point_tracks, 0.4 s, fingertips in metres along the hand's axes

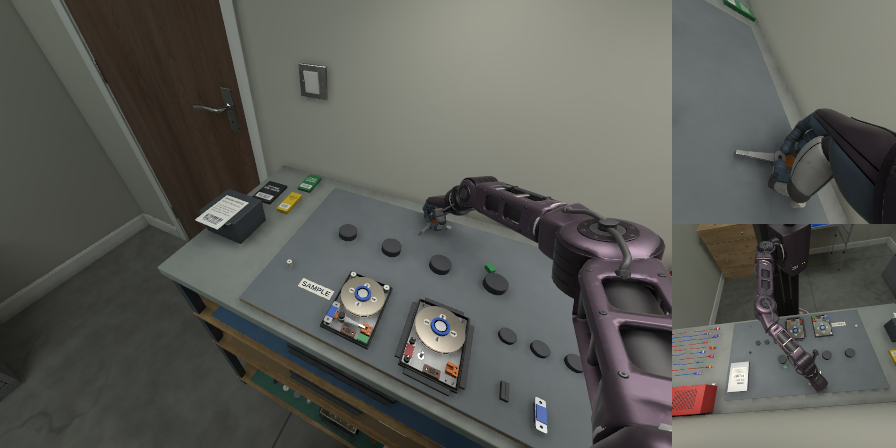R 259 1 752, 0 73 68, -24 -66 71, 4, tips 15 26 90, 16 49 92, 6 36 59, -8 34 53, -18 33 48. Base. Camera 1371, 0 -73 -68
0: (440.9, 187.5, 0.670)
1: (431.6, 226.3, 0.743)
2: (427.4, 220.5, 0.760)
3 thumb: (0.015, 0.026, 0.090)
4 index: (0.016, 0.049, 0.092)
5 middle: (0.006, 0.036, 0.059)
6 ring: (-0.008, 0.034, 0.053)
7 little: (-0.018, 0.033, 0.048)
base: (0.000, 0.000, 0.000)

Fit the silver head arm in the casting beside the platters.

0: (442.3, 182.7, 0.658)
1: (432.4, 222.2, 0.733)
2: (428.7, 217.4, 0.747)
3 thumb: (0.015, 0.033, 0.087)
4 index: (0.016, 0.043, 0.088)
5 middle: (0.005, 0.036, 0.055)
6 ring: (-0.008, 0.034, 0.051)
7 little: (-0.017, 0.033, 0.045)
